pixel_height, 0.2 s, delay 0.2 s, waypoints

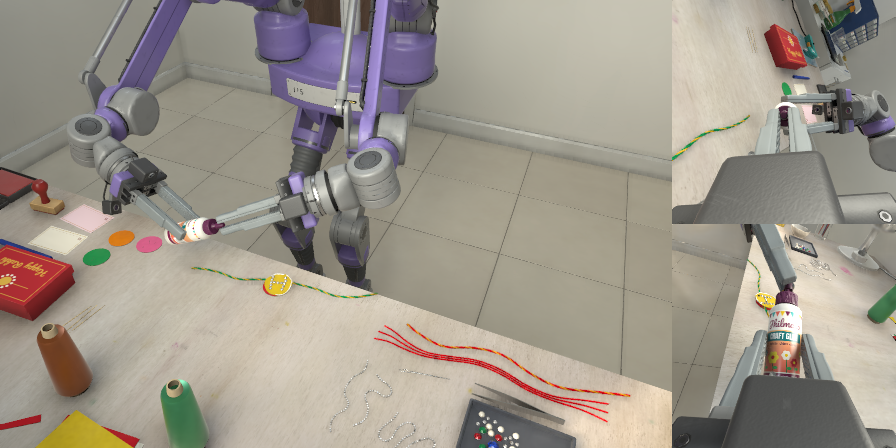R -234 528 667, 76 36 -53, -48 -23 -85, 34. L -164 498 640, -95 32 -6, -32 -86 41, 8. Camera 598, 1 61 79, 100 -1 0

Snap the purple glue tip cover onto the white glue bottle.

R187226071500501499490 L219224093500500500492
